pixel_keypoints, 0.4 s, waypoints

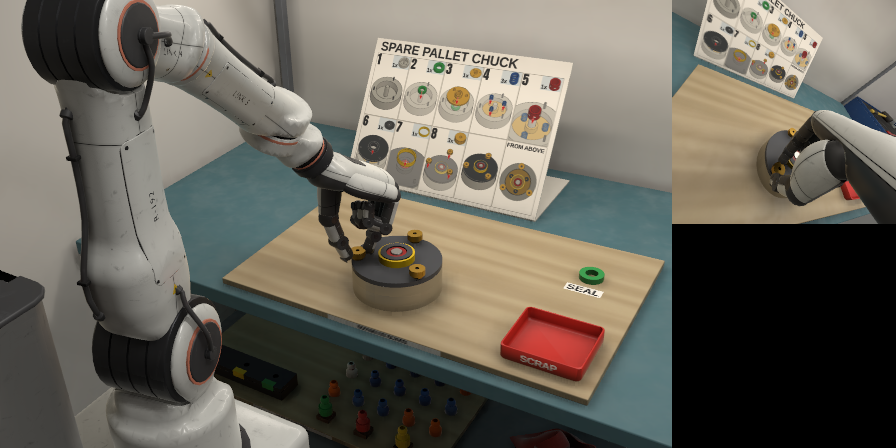R 36 37 1338, 6 88 48, 87 -28 41, 8, tips 23 46 176, 22 86 178, 9 64 90, -14 61 79, -31 59 72. Base. Camera 776, -6 -87 -49

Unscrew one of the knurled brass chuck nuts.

R519435498518537499526529499t497509497i501491497m500500500r499500500l501500500 B500500500
